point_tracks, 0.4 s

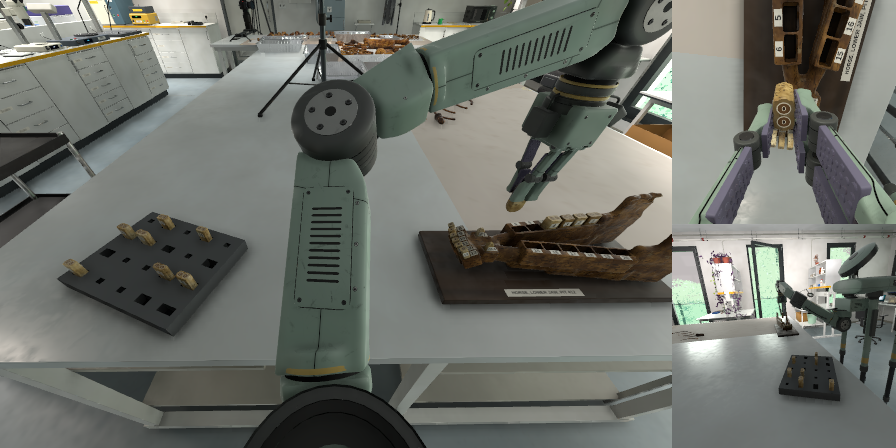R 334 -65 445, -1 74 68, 11 67 -73, 16. Base. Head -1 43. Camera 451, 0 -73 -68
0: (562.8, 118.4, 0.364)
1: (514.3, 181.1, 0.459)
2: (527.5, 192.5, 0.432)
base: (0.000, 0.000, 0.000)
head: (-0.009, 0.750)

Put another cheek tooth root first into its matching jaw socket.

0: (599.7, 130.1, 0.378)
1: (546.7, 189.5, 0.470)
2: (559.2, 198.9, 0.448)
